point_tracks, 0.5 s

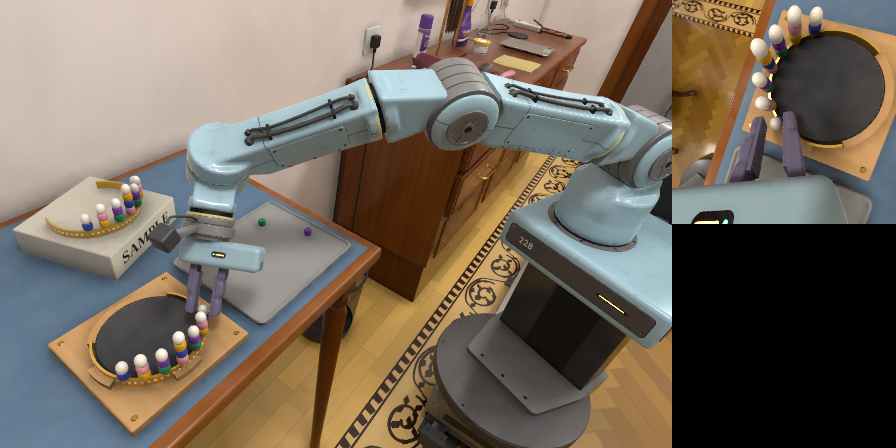R -185 106 571, -15 99 -4, -99 -15 3, 20. Camera 1289, 10 -78 -61
0: (210.3, 213.3, 0.575)
1: (210.3, 304.7, 0.570)
2: (180.8, 300.0, 0.571)

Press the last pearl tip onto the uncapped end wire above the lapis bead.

0: (239.1, 173.4, 0.556)
1: (254.6, 270.1, 0.550)
2: (193.5, 260.5, 0.552)
